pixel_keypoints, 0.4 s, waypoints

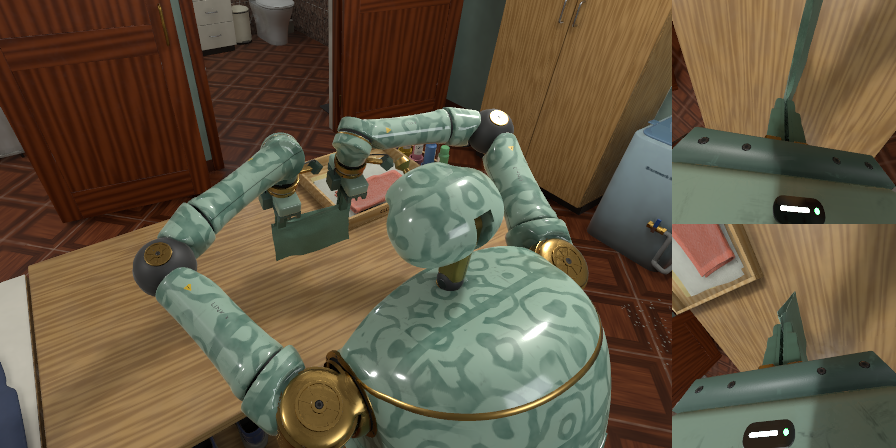R 15 -49 1016, -11 59 80, 40 76 -51, 2. L -126 -6 962, -12 58 81, 41 77 -49, 2. Base. Camera 795, 0 -77 -64

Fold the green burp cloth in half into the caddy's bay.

R511411515500458512504464517 L450445499447498502444490497 B500500500
